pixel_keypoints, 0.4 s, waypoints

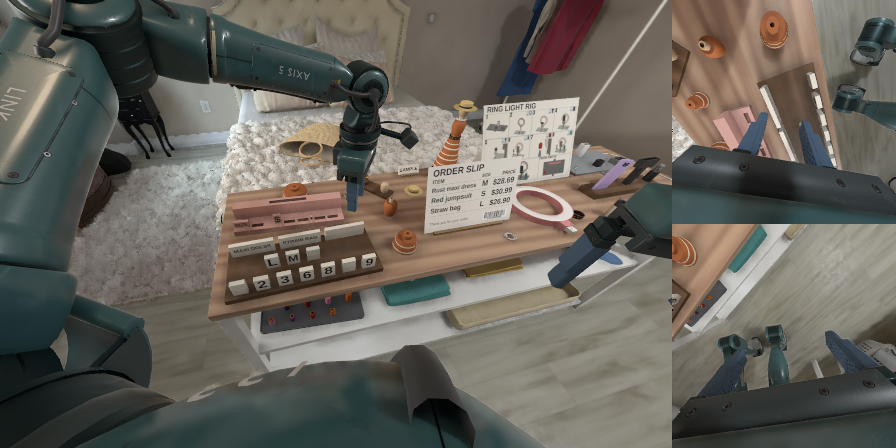R 323 74 269, 0 72 70, 96 20 -21, 110. L 41 -56 502, 0 72 70, -32 66 -68, 45. Base. Head 17 44. Camera 1143, 0 -72 -70

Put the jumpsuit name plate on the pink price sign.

R886475500 L516417663515490656511472622 B500500500
